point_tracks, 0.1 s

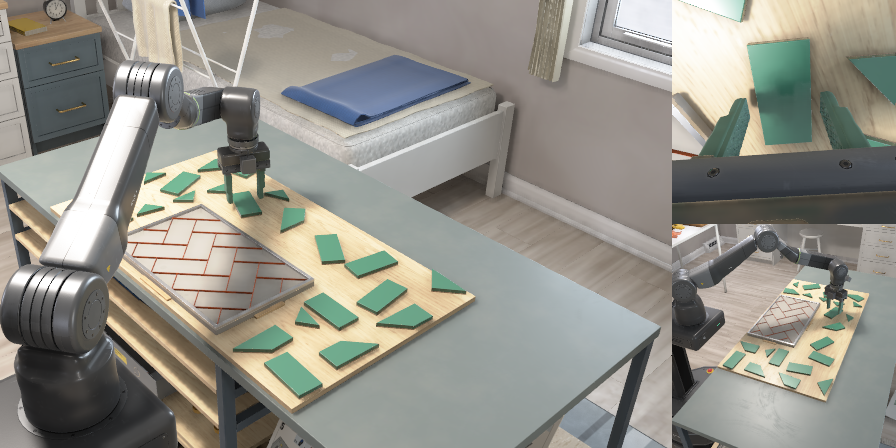R -211 -67 1880, -3 85 52, 93 -17 33, 62. Base. Camera 970, 3 -85 -52
0: (242.5, 147.2, 1.818)
1: (226.8, 196.8, 1.867)
2: (261.0, 191.3, 1.894)
base: (0.000, 0.000, 0.000)

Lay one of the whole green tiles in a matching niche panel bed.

0: (242.8, 151.8, 1.824)
1: (227.2, 201.0, 1.873)
2: (261.3, 195.5, 1.899)
